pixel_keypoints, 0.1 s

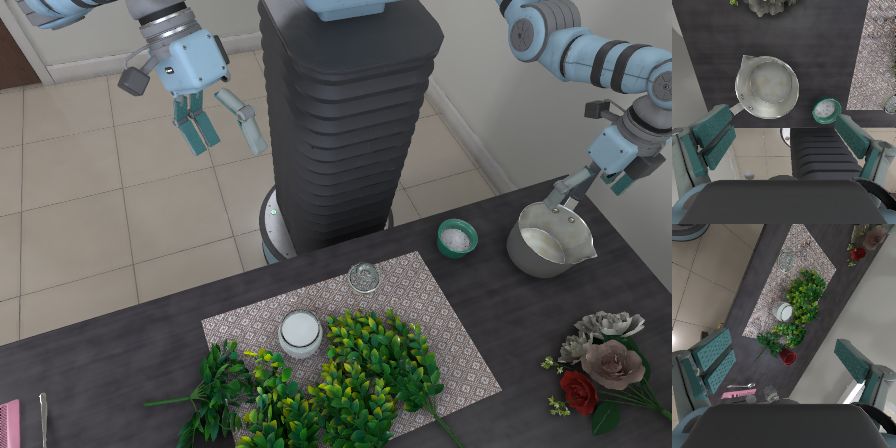R -142 -101 559, 32 79 52, 72 16 -68, 120. L 410 -48 689, -6 54 84, -93 27 -24, 120. Camera 1511, 6 -54 -84

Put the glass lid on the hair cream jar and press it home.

R375323546410431541441451501 L788382500708472500773441500
